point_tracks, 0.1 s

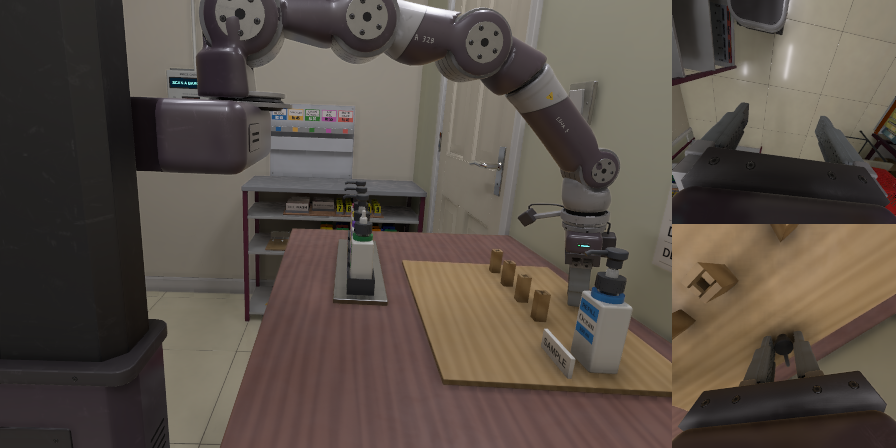R 421 123 725, 8 96 28, 46 -29 84, 29. L -568 -234 963, -4 97 25, -100 -3 -2, 94. Base. Camera 310, 4 -97 -25
0: (582.4, 228.2, 0.691)
1: (576.7, 299.8, 0.704)
2: (576.0, 287.7, 0.745)
10: (84.2, 67.3, 0.933)
11: (65.1, 121.2, 0.962)
12: (114.8, 123.1, 0.964)
base: (0.000, 0.000, 0.000)

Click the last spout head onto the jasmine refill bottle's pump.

0: (582.2, 228.3, 0.691)
1: (576.2, 296.2, 0.717)
2: (575.9, 291.3, 0.733)
10: (84.2, 67.3, 0.933)
11: (65.2, 121.2, 0.962)
12: (114.9, 123.2, 0.964)
